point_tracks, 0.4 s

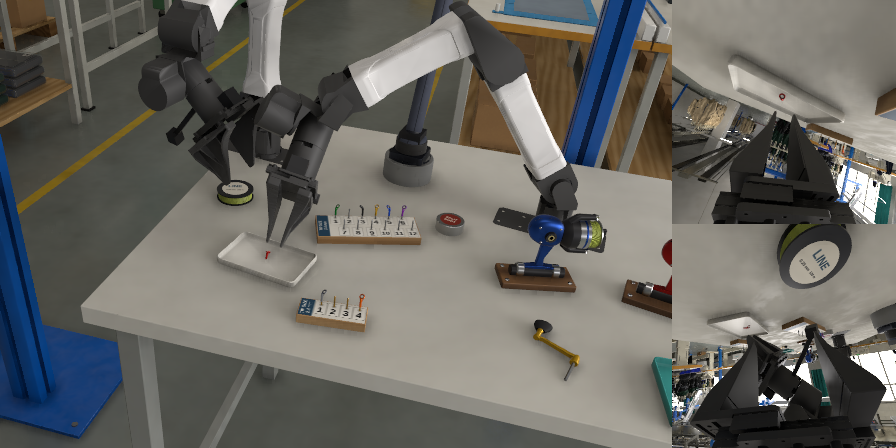R -172 -95 1124, 59 79 16, 41 -47 78, 75. L -96 22 1042, -33 91 -24, 94 34 -2, 20. Camera 613, 7 -85 -53
0: (192.7, 112.3, 1.105)
1: (220.9, 180.0, 1.087)
2: (250.0, 158.1, 1.162)
10: (301.1, 170.5, 1.071)
11: (287.1, 241.1, 1.042)
12: (263.6, 232.7, 1.043)

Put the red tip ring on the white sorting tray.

0: (192.6, 112.4, 1.105)
1: (220.8, 180.1, 1.087)
2: (249.9, 158.1, 1.161)
10: (307.1, 139.7, 1.073)
11: (292.4, 209.2, 1.044)
12: (269.2, 200.5, 1.044)
